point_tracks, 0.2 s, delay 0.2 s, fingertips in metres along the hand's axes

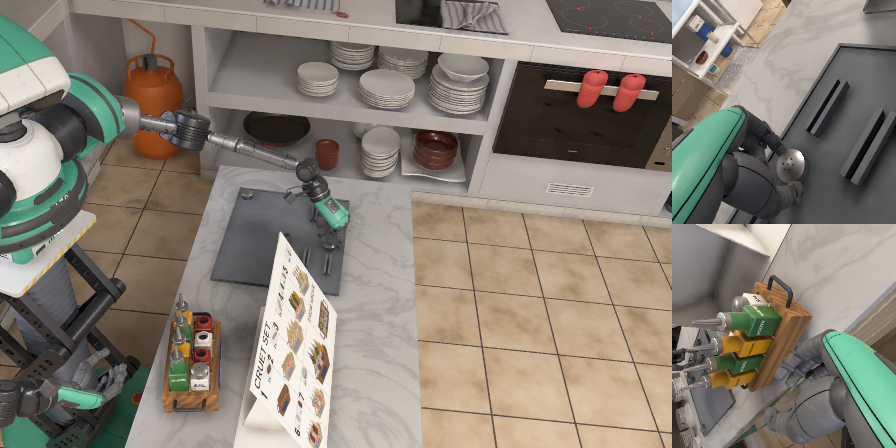R -454 280 1286, 30 -55 78, 56 76 32, 30, tips 15 24 125, 21 70 125, 4 69 125, -12 70 122, -28 72 109. L -17 52 1780, -10 75 66, -83 -43 36, 15, tips 15 -27 124, 15 -70 125, 7 -43 67, -10 -40 60, -21 -40 54. Base. Camera 1232, 9 -75 -66
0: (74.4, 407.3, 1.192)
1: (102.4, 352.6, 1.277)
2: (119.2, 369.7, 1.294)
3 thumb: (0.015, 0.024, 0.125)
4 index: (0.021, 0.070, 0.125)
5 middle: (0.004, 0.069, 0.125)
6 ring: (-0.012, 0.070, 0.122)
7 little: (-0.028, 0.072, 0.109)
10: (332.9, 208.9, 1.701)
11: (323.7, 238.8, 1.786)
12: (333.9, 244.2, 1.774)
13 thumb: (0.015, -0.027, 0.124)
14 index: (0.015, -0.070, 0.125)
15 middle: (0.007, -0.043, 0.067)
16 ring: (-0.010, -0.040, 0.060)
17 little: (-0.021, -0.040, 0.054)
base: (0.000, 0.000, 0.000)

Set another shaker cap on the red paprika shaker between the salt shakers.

0: (74.3, 407.3, 1.192)
1: (102.4, 352.7, 1.277)
2: (119.2, 369.8, 1.294)
3 thumb: (0.015, 0.024, 0.124)
7 little: (-0.028, 0.071, 0.109)
10: (334.1, 198.0, 1.675)
11: (326.9, 229.9, 1.758)
12: (333.0, 233.2, 1.751)
13 thumb: (0.016, -0.040, 0.120)
14 index: (0.017, -0.056, 0.122)
15 middle: (0.007, -0.044, 0.063)
16 ring: (-0.010, -0.041, 0.057)
17 little: (-0.021, -0.041, 0.051)
